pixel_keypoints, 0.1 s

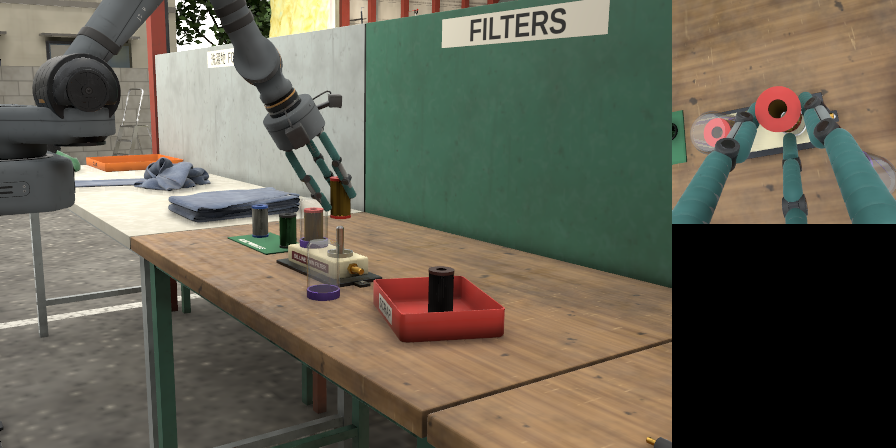R 2 -58 1379, 47 76 44, 81 -17 -56, 46. Camera 357, 0 -98 -18

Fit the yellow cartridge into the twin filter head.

R469382500487461499512452501
